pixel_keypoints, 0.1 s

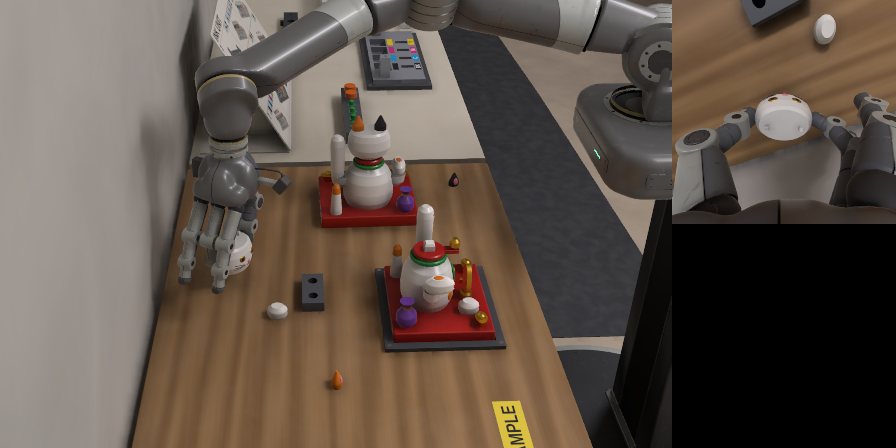R -171 39 1474, -3 86 51, -40 46 -80, 68, tips 0 -47 174, 30 98 174, 0 44 174, -30 99 174. Base. Camera 904, 0 -84 -54

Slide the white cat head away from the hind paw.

R395442510409523505385552515t500530492i500496502m500458485r500498500 B500500500
